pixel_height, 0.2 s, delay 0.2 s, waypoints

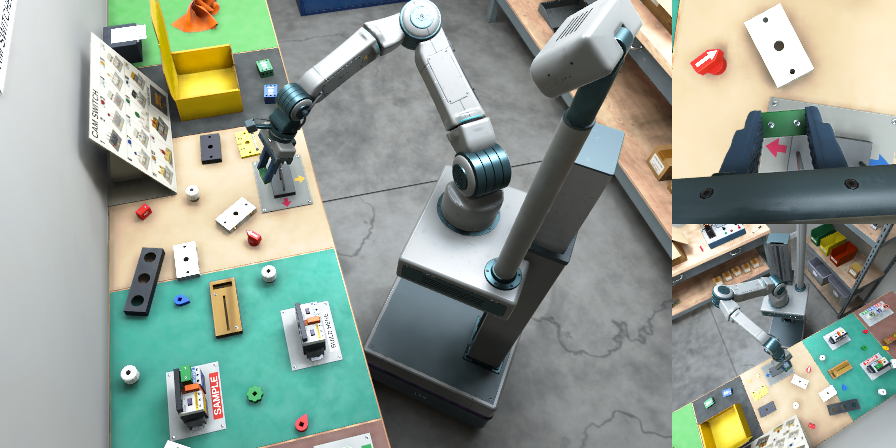R -182 1123 953, -38 90 -19, -45 0 89, 34. Base. Camera 1263, 0 82 57, 100 0 0

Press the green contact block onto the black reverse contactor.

R278215143500503500466 B500500500
